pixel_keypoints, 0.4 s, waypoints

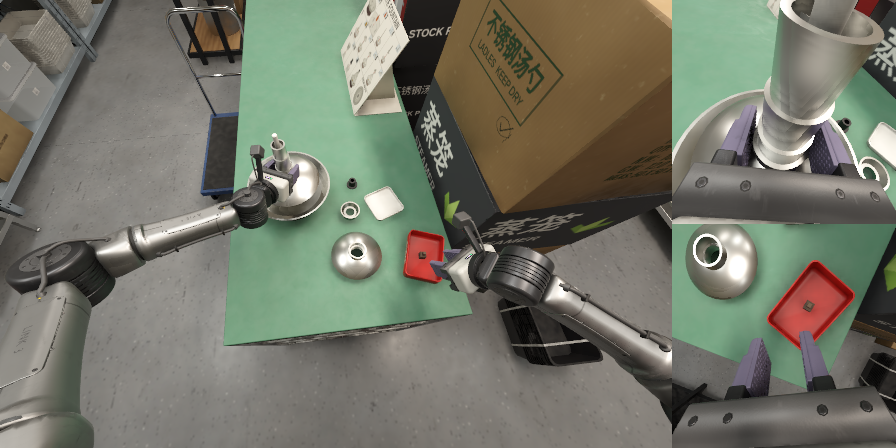R 245 88 572, -28 4 96, 81 -53 25, 33. L -140 -152 699, 32 -66 67, 94 31 -15, 55. Base. Camera 716, 0 -43 -90

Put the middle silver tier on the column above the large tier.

R652568500 L426454501463423500434410503 B500500500
